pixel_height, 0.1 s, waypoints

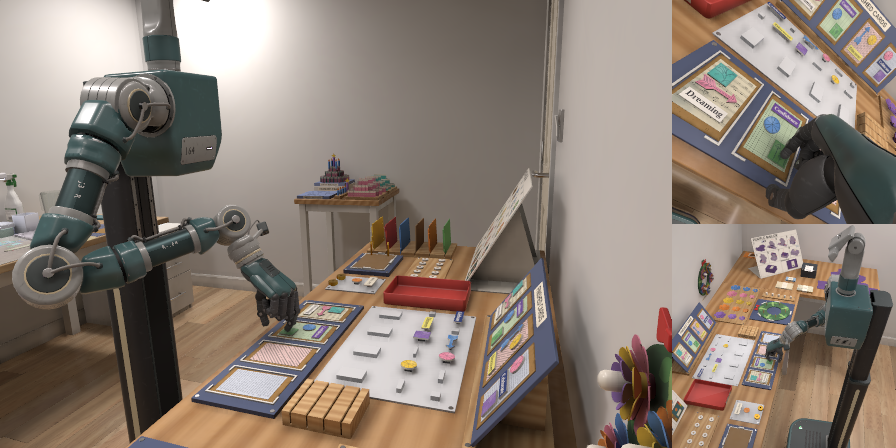R -138 398 910, -10 99 4, 93 11 -36, 21, tips 15 21 124, 15 72 125, 7 44 74, -10 40 66, -21 39 59. Base. Camera 420, -1 21 98, 100 4 0

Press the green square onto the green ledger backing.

R275321023500500501504t500498501i500503501m500500500r500500499l500500500 B499500500
